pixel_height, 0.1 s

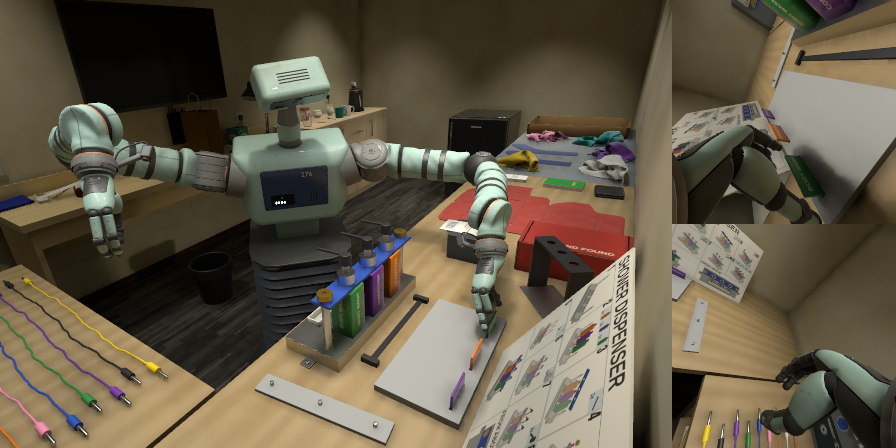R -376 264 573, 0 100 0, 27 0 -96, 36, tips 13 15 104, 20 63 106, 5 64 105. L 284 494 644, 27 94 -20, 58 0 81, 59, tips 12 9 104, 12 -87 104, 5 -37 62. Base. Camera 544, -2 40 92, 100 6 0

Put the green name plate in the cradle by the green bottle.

R115243280500500500499t500500500i499499499m500500500 L490317041500500499501t500500500i500500500m500500500 B500500500
